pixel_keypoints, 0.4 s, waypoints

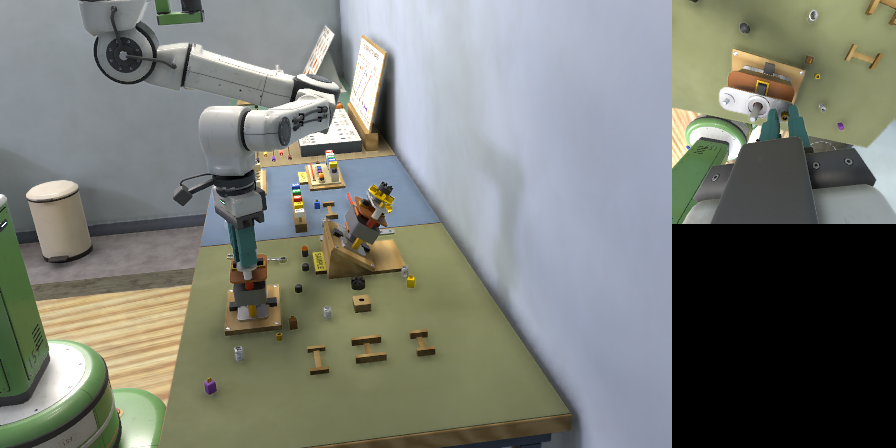R -158 56 1076, 7 92 40, 54 30 -79, 16. Base. Camera 608, -6 -91 -40

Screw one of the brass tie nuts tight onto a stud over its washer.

R400449499406543494411549505 B500500500
